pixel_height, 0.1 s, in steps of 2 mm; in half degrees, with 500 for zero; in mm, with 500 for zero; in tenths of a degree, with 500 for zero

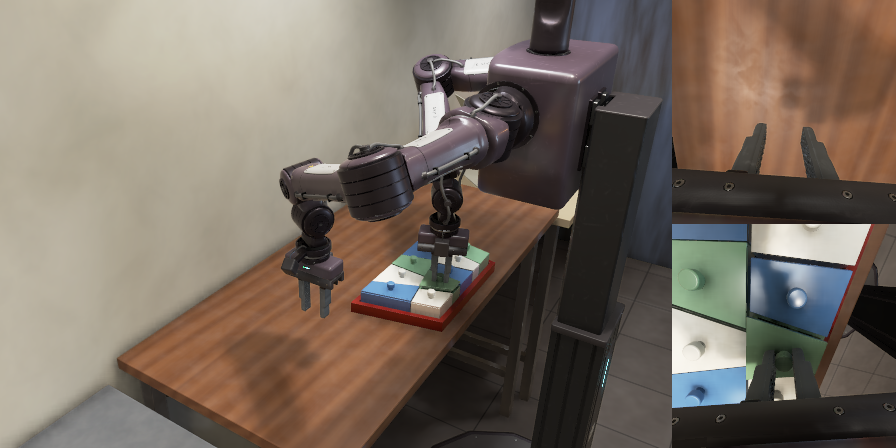R 237 808 1276, 0 100 0, 97 0 -24, 17. L -49 757 1079, 0 100 0, -83 0 55, 36. Base. Camera 1739, 0 46 89, 100 1 0

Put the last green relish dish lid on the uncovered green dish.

R439279460500500500519 L314306491500500500500 B500500500
